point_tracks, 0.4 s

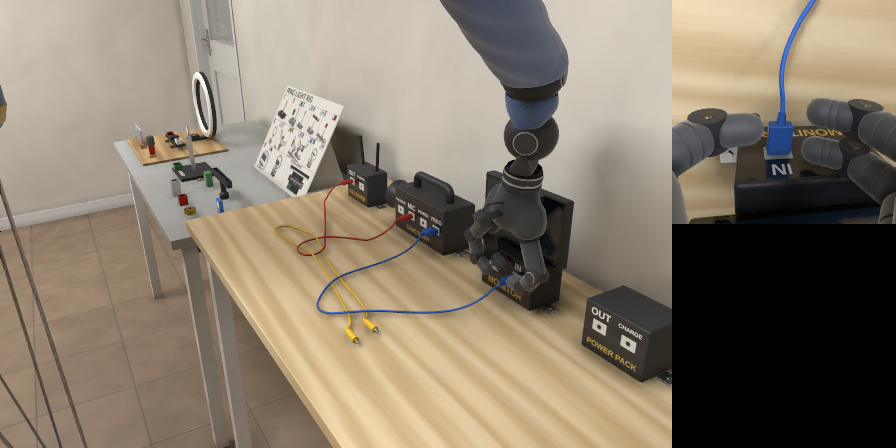R 283 92 1006, -1 85 53, -45 -48 75, 28, tips 0 -26 159, 15 25 160, -15 24 160. Base. Camera 558, -5 -92 -40
0: (513.3, 217.2, 0.942)
1: (510.9, 285.1, 0.988)
2: (492.0, 269.6, 1.024)
3: (0.000, -0.026, 0.159)
4: (0.015, 0.025, 0.160)
5: (-0.015, 0.024, 0.160)
base: (0.000, 0.000, 0.000)

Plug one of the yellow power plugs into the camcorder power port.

0: (469.0, 211.1, 0.905)
1: (473.4, 278.3, 0.958)
2: (461.9, 264.0, 0.990)
3: (0.000, -0.022, 0.157)
4: (0.015, 0.021, 0.160)
5: (-0.015, 0.022, 0.159)
